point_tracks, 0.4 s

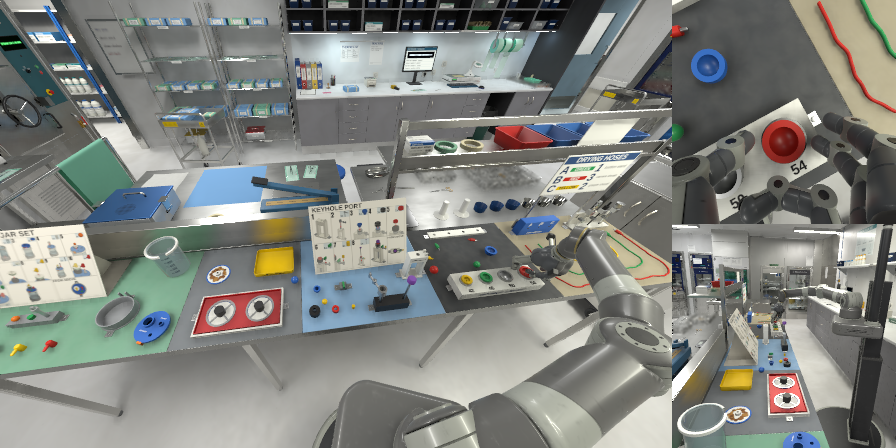R 796 191 923, 13 49 86, 92 28 -29, 68, tips 0 -48 176, 30 54 178, 0 44 178, -30 -25 119. Base. Camera 838, 0 -73 -68
0: (548.4, 259.1, 0.819)
1: (515.9, 265.8, 0.936)
2: (540.9, 273.0, 0.910)
3: (0.000, -0.048, 0.176)
4: (0.030, 0.054, 0.178)
5: (0.000, 0.044, 0.178)
6: (-0.030, -0.025, 0.119)
base: (0.000, 0.000, 0.000)

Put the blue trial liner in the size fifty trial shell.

0: (549.8, 257.3, 0.814)
1: (517.4, 264.4, 0.929)
2: (541.5, 271.3, 0.905)
3: (0.000, -0.045, 0.176)
5: (0.000, 0.042, 0.179)
